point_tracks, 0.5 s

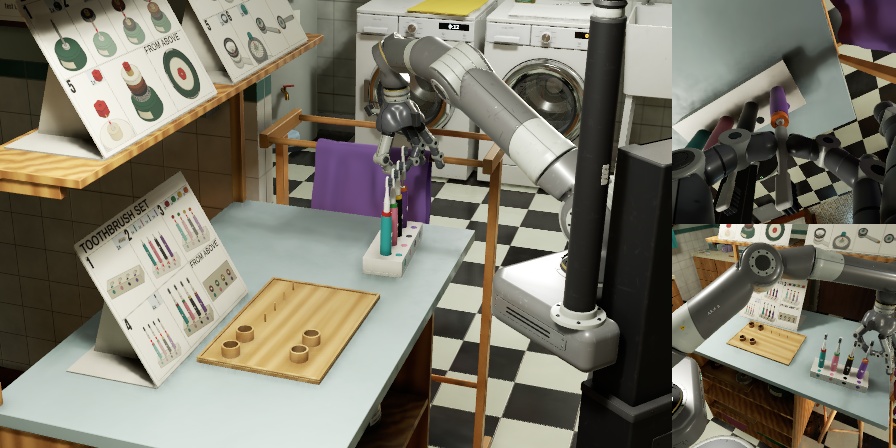R 158 -126 2498, 10 92 38, 74 -32 59, 6, tips 0 -18 158, 30 95 176, 0 12 160, -30 95 176. Camera 1867, 0 -92 -38
0: (398.0, 121.1, 2.452)
1: (397.9, 171.3, 2.490)
2: (405.7, 168.1, 2.505)
3: (0.000, -0.018, 0.158)
4: (0.030, 0.095, 0.176)
5: (0.000, 0.012, 0.160)
6: (-0.030, 0.095, 0.176)

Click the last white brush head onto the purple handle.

0: (398.0, 125.1, 2.456)
1: (398.8, 174.8, 2.495)
2: (404.7, 172.3, 2.507)
3: (0.000, -0.009, 0.153)
5: (0.000, -0.002, 0.153)
